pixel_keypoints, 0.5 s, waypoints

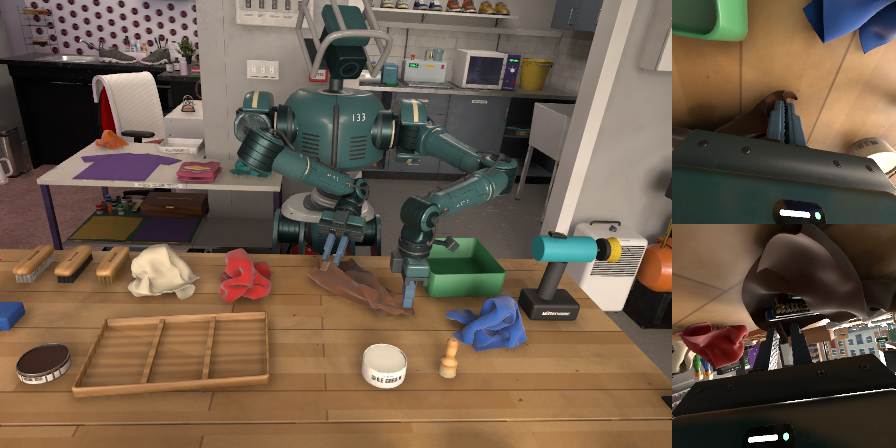R -12 84 1111, -30 82 -49, 95 18 -27, 19. L 155 167 1007, -6 90 43, 3 44 -90, 3. Base. Camera 604, 6 -90 -43

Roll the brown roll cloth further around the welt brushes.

R509484504487542505505547503 L576541500570616503568608497 B500500500
